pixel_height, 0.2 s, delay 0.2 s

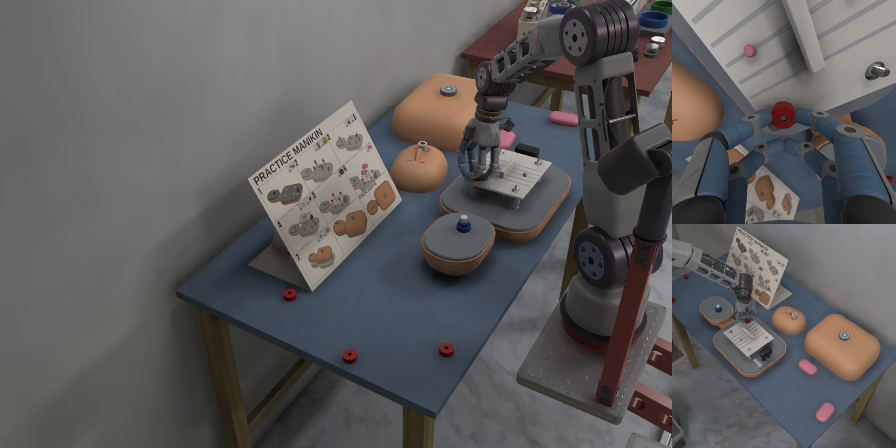R 294 987 1511, -17 98 -9, 49 0 -87, 23, tips 18 -20 146, 18 19 146, -18 5 141, -18 -6 141. Base. Camera 1108, -3 60 80, 100 5 0

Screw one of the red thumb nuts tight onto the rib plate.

R472172121500514501485t500523490i500469485m500485491r500516491 B500500500
